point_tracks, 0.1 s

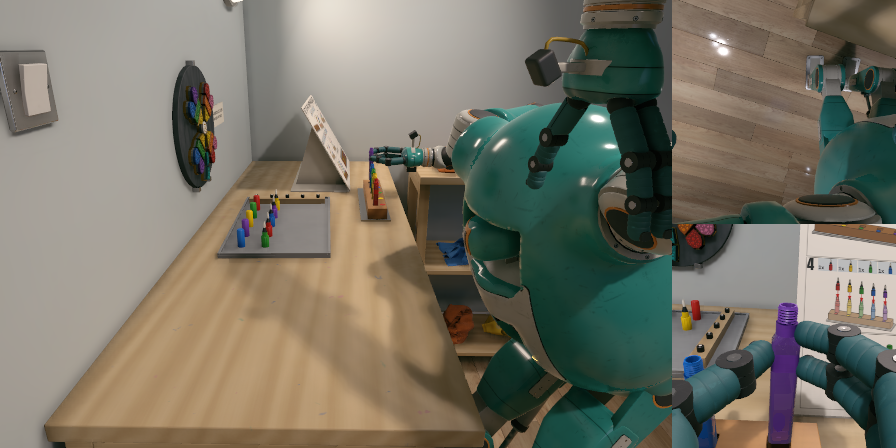R 119 -207 1473, -100 -1 1, 1 -45 89, 10, tips 0 -14 145, 12 14 146, -12 14 146. L 237 -27 452, 0 94 35, -25 -34 91, 126, tips 0 75 145, 12 -74 147, -12 -74 147. Base. Camera 441, 0 -94 -35
0: (412.2, 156.4, 1.471)
1: (373.7, 157.7, 1.459)
2: (373.1, 154.5, 1.486)
3: (0.000, -0.014, 0.145)
4: (0.012, 0.014, 0.146)
5: (-0.012, 0.014, 0.146)
10: (611.0, 60.9, 0.410)
11: (536.3, 175.2, 0.518)
12: (650.1, 220.2, 0.386)
13: (0.000, 0.075, 0.145)
14: (0.012, -0.074, 0.147)
15: (-0.012, -0.074, 0.147)
base: (0.000, 0.000, 0.000)

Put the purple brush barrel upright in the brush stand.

0: (412.1, 158.3, 1.473)
1: (373.5, 159.1, 1.465)
2: (373.1, 157.0, 1.483)
3: (0.000, 0.000, 0.139)
4: (0.012, 0.002, 0.141)
5: (-0.012, 0.001, 0.140)
10: (611.0, 60.3, 0.410)
11: (536.3, 174.7, 0.518)
12: (650.1, 219.5, 0.386)
